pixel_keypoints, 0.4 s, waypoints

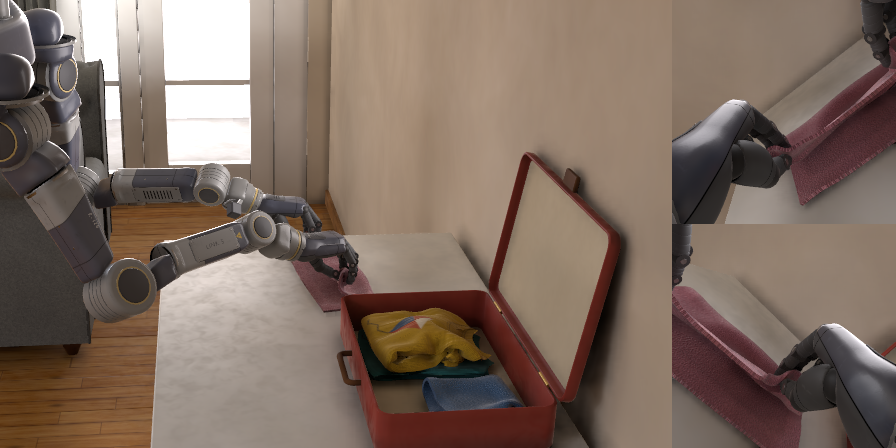R 6 102 2052, 38 76 53, 77 -57 27, 0, tips 7 48 121, 18 56 125, 4 62 128, -12 52 122, -27 53 109. L -59 44 2207, 44 82 36, -89 45 7, 0, tips 12 -46 121, 18 -56 126, 4 -58 126, -12 -50 121, -28 -52 109. Base. Camera 858, 2 -94 -35

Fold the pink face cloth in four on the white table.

R478510499498584500506575500t512526485i502480491m501485493r500499500l500500500 L443461500466535501474528501t507473484i502520491m501511494r500500500l500500500 B500500500
